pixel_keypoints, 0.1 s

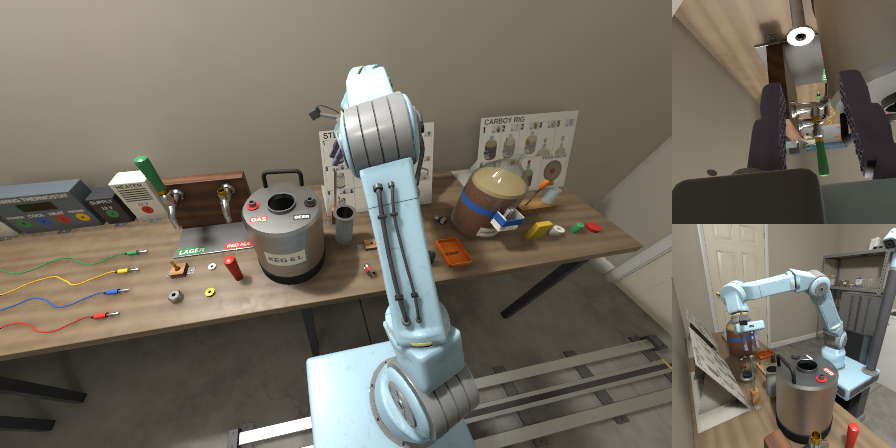R -7 -204 687, -41 68 61, 19 72 -67, 32. Camera 633, 0 -68 -73

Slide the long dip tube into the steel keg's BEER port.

R515336499
